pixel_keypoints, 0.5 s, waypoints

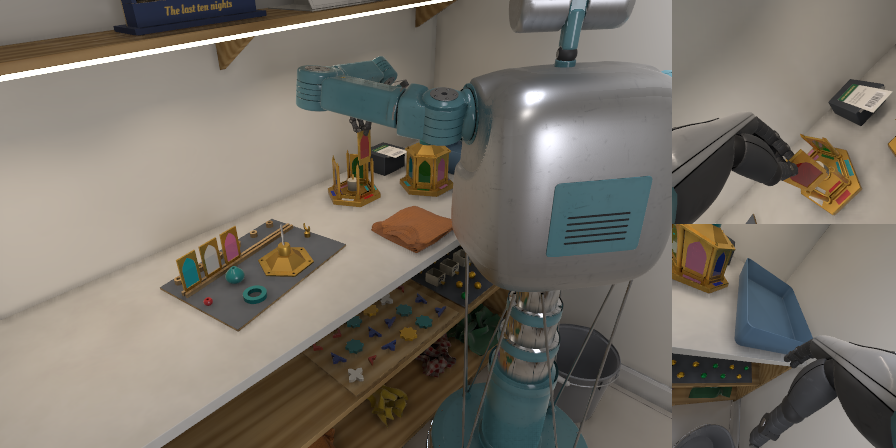R 694 -182 1432, 6 87 50, -8 -49 87, 96, tips 15 -12 123, 21 106 124, 4 106 125. L 86 -289 1481, 7 85 52, 61 38 -70, 0, tips 15 -38 124, 21 -54 125, 4 -53 125. Base. Camera 733, -6 -87 -50

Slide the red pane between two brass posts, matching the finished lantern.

R737350500 L525334522528389524525387519t500490497i500505498m501504498 B500500500
